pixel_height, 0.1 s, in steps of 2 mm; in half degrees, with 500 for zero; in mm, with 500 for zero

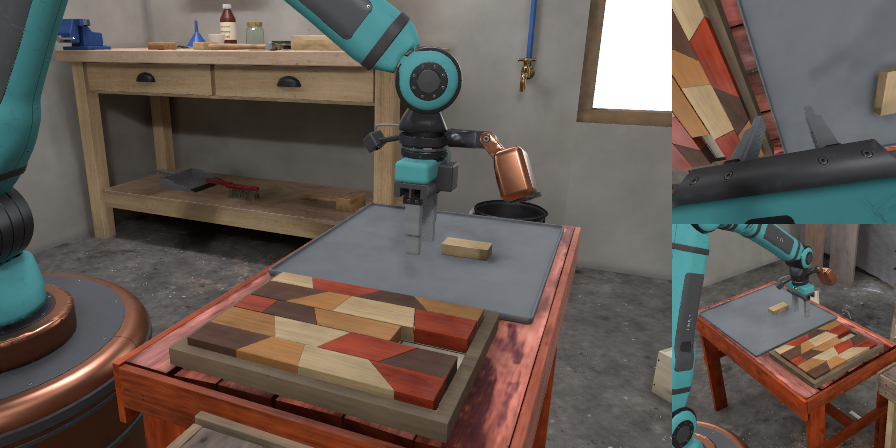R 120 277 795, -1 100 -1, 43 1 90, 55. Camera 926, 0 30 95, 100 1 0

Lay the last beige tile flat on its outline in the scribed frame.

R445223324501500500500
